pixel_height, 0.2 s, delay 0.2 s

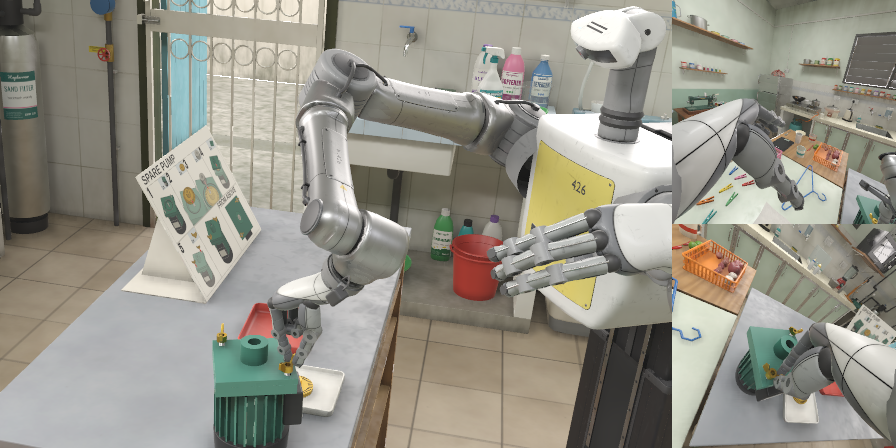R -23 637 1040, 0 100 0, -86 0 50, 0, tips 17 42 134, 18 57 135, 7 47 74, -10 44 66. L 220 328 733, -67 62 40, 69 32 65, 104, tips 9 10 133, 25 -112 135, 7 -113 135, -11 -113 131. Base. Camera 818, 2 38 93, 100 -6 0

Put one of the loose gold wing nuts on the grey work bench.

R290353183500465500500t501510497i502489496m500500495r500501496 L534263489 B500500500
